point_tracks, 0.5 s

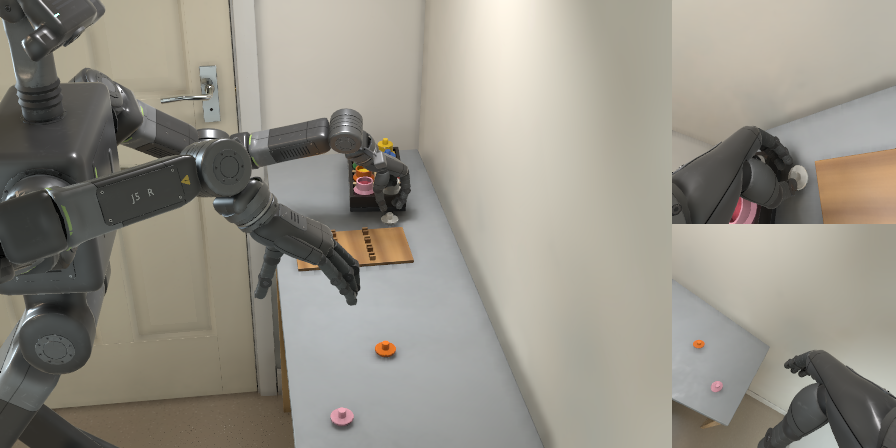R -41 86 1163, 1 85 53, 100 -4 6, 96, tips 15 -12 123, 21 106 124, 4 106 125, -13 107 122, -28 104 102. L 119 -45 1913, 0 85 53, -87 27 -42, 19, tips 15 -30 125, 23 -64 126, 7 -64 125, -10 -40 66, -21 -39 60. Base. Camera 1030, -1 -85 -53
0: (301.7, 210.7, 1.099)
1: (260.4, 289.6, 1.160)
2: (347.4, 285.5, 1.166)
3: (0.015, -0.012, 0.123)
4: (0.021, 0.106, 0.124)
5: (0.004, 0.106, 0.125)
6: (-0.013, 0.107, 0.122)
7: (-0.028, 0.104, 0.102)
10: (391.1, 153.8, 1.849)
11: (381.9, 204.8, 1.905)
12: (396.8, 200.3, 1.921)
13: (0.015, -0.030, 0.125)
14: (0.023, -0.064, 0.126)
15: (0.007, -0.064, 0.125)
16: (-0.010, -0.040, 0.066)
17: (-0.021, -0.039, 0.060)
base: (0.000, 0.000, 0.000)

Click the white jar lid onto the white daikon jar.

0: (301.8, 210.7, 1.099)
1: (260.5, 289.6, 1.160)
2: (347.5, 285.5, 1.166)
10: (390.9, 163.4, 1.861)
11: (384.4, 212.9, 1.920)
12: (394.0, 210.0, 1.930)
13: (0.015, -0.038, 0.125)
14: (0.024, -0.056, 0.126)
15: (0.007, -0.057, 0.125)
